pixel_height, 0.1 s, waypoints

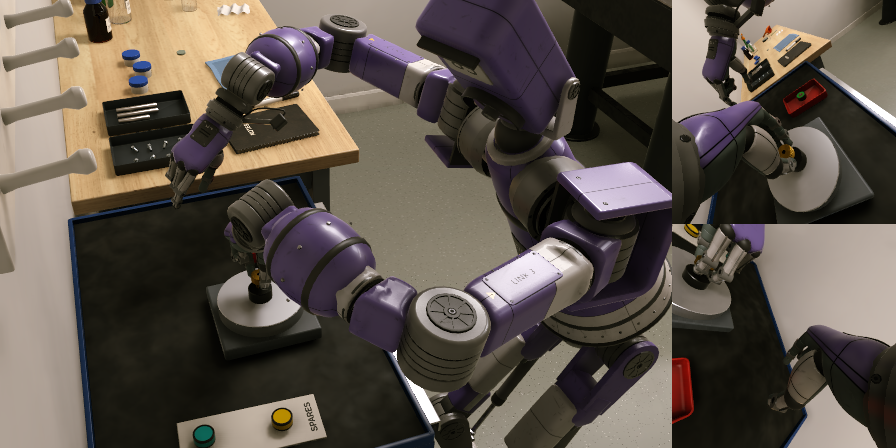R -256 764 1082, -33 94 8, -50 -10 -86, 35, tips 16 12 124, 15 81 125, 6 43 74, -10 40 66. L -124 794 905, 0 100 -1, 36 -1 -93, 18, tips 17 -29 124, 24 -62 125, 6 -63 125, -10 -42 56. Base. Camera 888, 0 61 79, 100 1 0

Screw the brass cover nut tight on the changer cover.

R189193125500499500501t500500500i500500500m500500500r500500499 L257273094500530499486t498488497i499508497m500505498r500500500 B500500500
